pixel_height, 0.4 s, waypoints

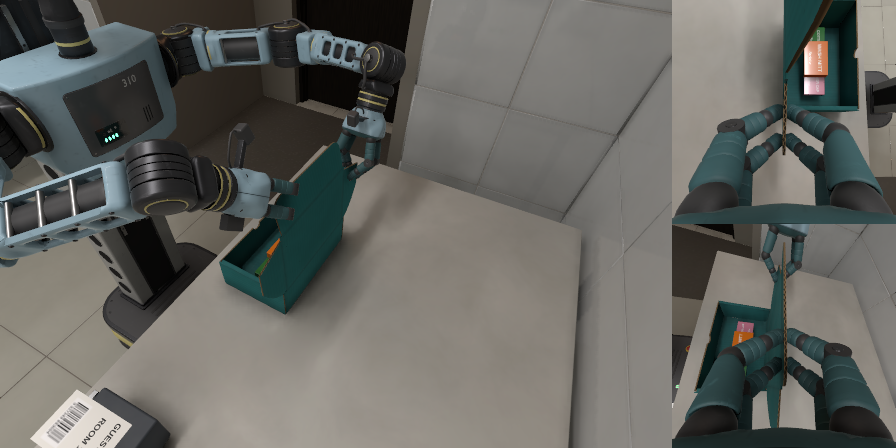R -65 411 445, 53 64 56, 84 -29 -46, 0, tips 18 -6 130, 19 7 131, -19 5 130, -19 -8 131. L 52 498 635, -23 88 -41, -88 0 48, 0, tips 19 7 130, 19 -6 130, -19 -7 130, -19 7 130. Base. Camera 684, 3 72 69, 100 -4 0

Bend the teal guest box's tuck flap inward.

R272204253465500435500t500511494i500478488m500479487r500523487 L351171185500500500501t500486493i500522487m500522487r500477487 B500500500
